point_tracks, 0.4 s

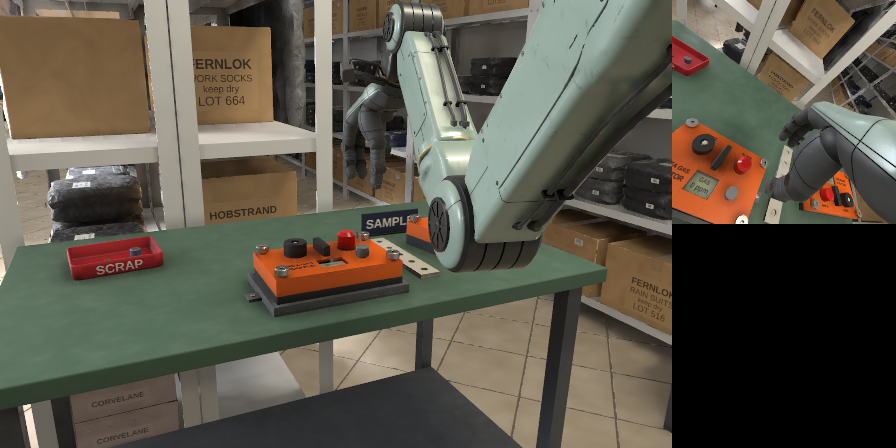R 52 -88 933, 0 96 29, -33 -27 91, 68, tips 19 13 148, 31 100 150, 8 100 150, -13 48 80. Base. Camera 367, 0 -96 -28
0: (365.9, 101.9, 0.899)
1: (374.9, 177.2, 0.894)
2: (355.8, 167.8, 0.973)
3: (0.019, 0.013, 0.148)
4: (0.031, 0.100, 0.150)
5: (0.008, 0.100, 0.150)
6: (-0.013, 0.048, 0.080)
base: (0.000, 0.000, 0.000)

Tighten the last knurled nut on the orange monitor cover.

0: (366.9, 95.3, 0.892)
1: (377.6, 171.1, 0.886)
2: (354.8, 162.4, 0.966)
3: (0.020, 0.011, 0.148)
6: (-0.013, 0.048, 0.079)
